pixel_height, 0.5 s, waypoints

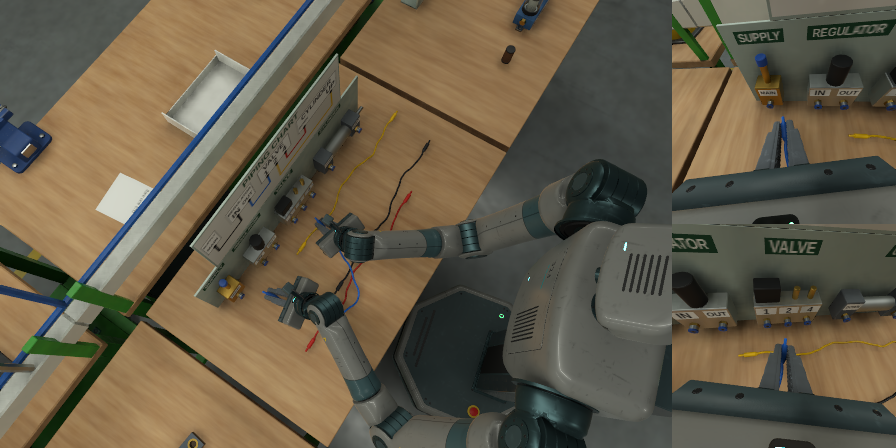R -98 1358 431, -42 77 47, 74 -1 67, 11. L -240 1350 220, -65 72 26, 38 0 92, 11. Base. Camera 1467, -4 95 30, 100 4 0

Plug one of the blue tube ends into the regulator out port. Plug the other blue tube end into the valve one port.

R309228072500471500495 L267285104500522500495 B500500500
